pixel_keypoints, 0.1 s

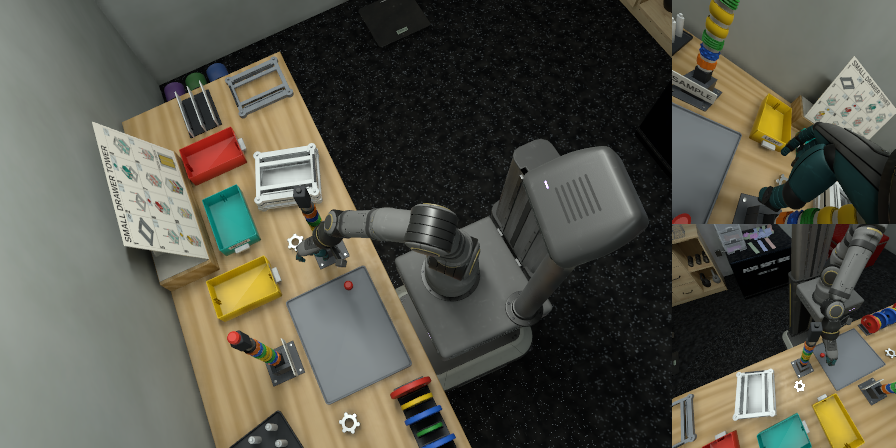R -60 95 1432, 17 40 90, -98 7 16, 31, tips 12 9 104, 13 70 105, 6 36 62. Base. Camera 2268, -16 -37 -92

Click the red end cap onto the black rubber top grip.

R480534524499557522479566518t500500500i500501499m500500500 B500500500
